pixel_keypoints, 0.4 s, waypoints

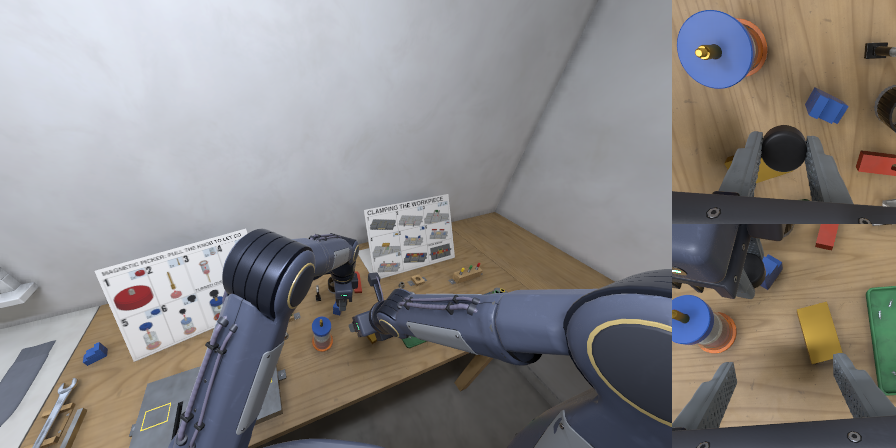R 86 273 621, -16 46 87, 94 -20 28, 80. L 19 247 717, 1 81 59, -7 -59 81, 34. Base. Camera 749, 0 -81 -58

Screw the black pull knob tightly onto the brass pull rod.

R540661555500673511525635561 L492579418491616406495623447 B500500500
